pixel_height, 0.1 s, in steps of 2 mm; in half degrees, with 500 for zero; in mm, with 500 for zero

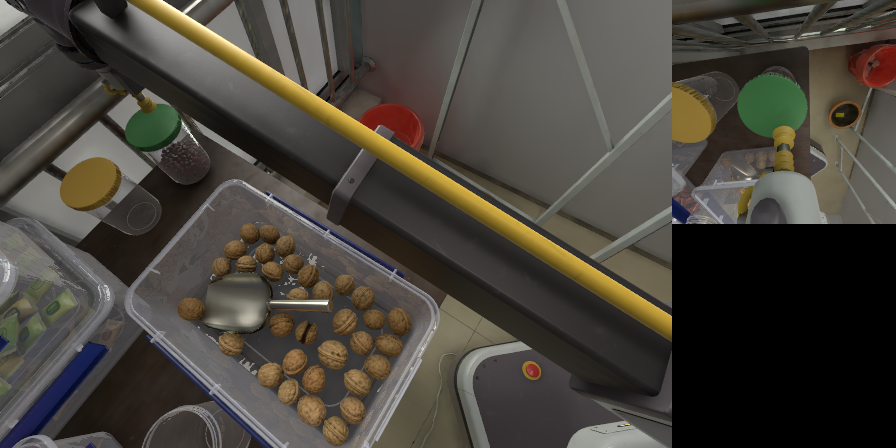R -333 364 368, 0 100 0, 48 0 88, 40. Camera 1279, -10 91 39, 99 10 0

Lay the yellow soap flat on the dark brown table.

R172093464500500500500
